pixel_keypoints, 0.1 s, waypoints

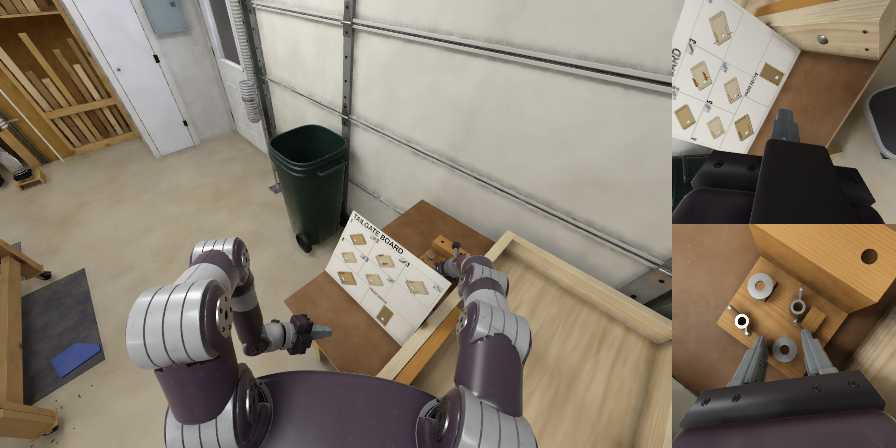R 435 198 1051, 3 27 96, 100 5 -5, 48. L -29 327 766, 79 17 59, -26 96 7, 0. Base. Camera 930, 0 -69 -73

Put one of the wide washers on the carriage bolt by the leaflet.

R614565502597569501607570502 L455663499489663500490654500 B500500500
